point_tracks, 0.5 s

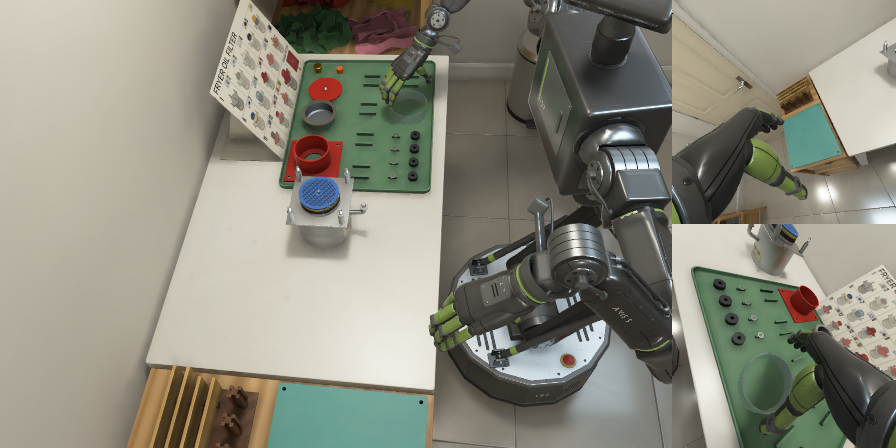R 211 -377 1767, 10 57 82, -83 50 -24, 96, tips 15 -22 117, 21 116 118, 4 117 119, -12 117 116, -28 114 95. L 212 148 935, 9 57 82, 99 -10 -5, 96, tips 15 12 123, 21 -106 124, 4 -106 125, -13 -107 122, -28 -104 102. Base. Camera 2087, -9 -57 -82
0: (408.4, 58.7, 1.669)
1: (424.7, 82.6, 1.781)
2: (392.2, 100.7, 1.753)
3: (0.015, -0.022, 0.117)
4: (0.021, 0.116, 0.118)
5: (0.004, 0.117, 0.119)
6: (-0.012, 0.117, 0.116)
7: (-0.028, 0.114, 0.095)
10: (482.7, 282.4, 0.836)
11: (513.2, 317.2, 0.932)
12: (436.4, 324.4, 0.937)
13: (0.015, 0.012, 0.123)
14: (0.021, -0.106, 0.124)
15: (0.004, -0.106, 0.125)
16: (-0.013, -0.107, 0.122)
17: (-0.028, -0.104, 0.102)
base: (0.000, 0.000, 0.000)

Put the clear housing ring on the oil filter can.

0: (408.6, 60.4, 1.674)
1: (424.9, 84.1, 1.786)
2: (392.5, 102.2, 1.758)
4: (0.021, 0.116, 0.117)
6: (-0.012, 0.117, 0.115)
10: (482.7, 282.5, 0.836)
11: (513.2, 317.3, 0.932)
12: (436.5, 324.5, 0.937)
